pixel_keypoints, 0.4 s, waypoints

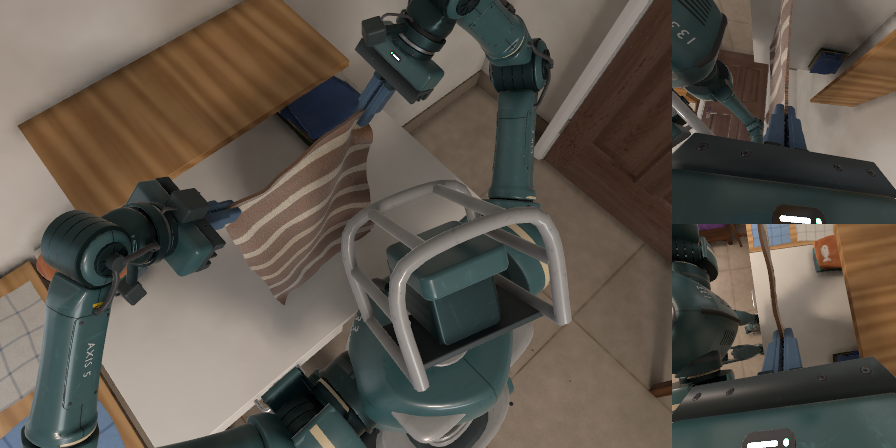R 39 -160 720, -48 61 63, -67 -72 19, 3. L -144 -16 651, 45 -19 87, -67 -71 19, 3. Base. Camera 1891, 1 -43 -90

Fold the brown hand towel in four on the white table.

R572235500530342500521329499 L323508500387473500395489501 B500499500
